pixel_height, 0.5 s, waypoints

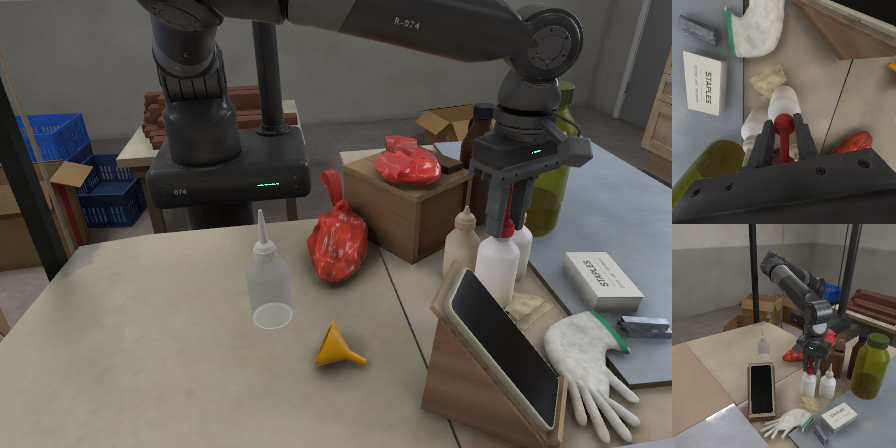R 213 307 533, -1 100 0, -87 -1 -49, 28. Camera 435, -1 49 87, 100 3 0

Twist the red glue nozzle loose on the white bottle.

R504223126501482500512
